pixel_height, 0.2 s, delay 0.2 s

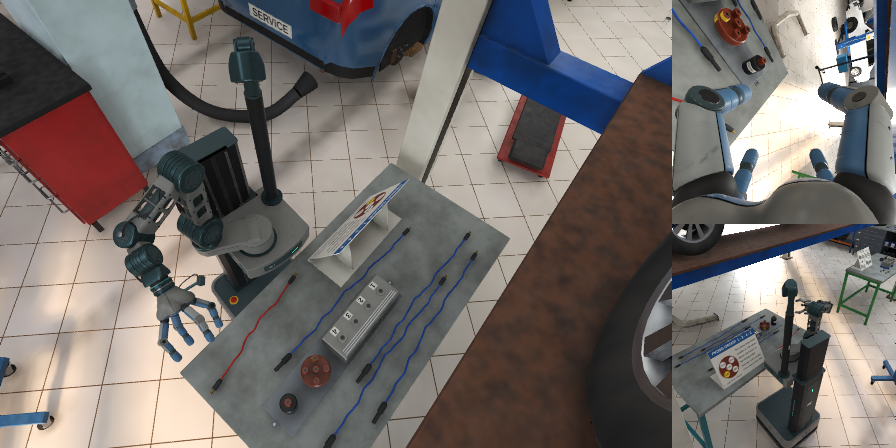R -335 1059 256, 54 52 -66, -57 -35 -74, 119, tips 0 -68 157, 70 0 158, 0 70 158, -70 0 158. Base. Camera 1363, 4 86 52, 100 -4 0

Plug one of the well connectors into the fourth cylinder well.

R231348288509491529463t500520500i481500500m500481500r519500500 B500500500
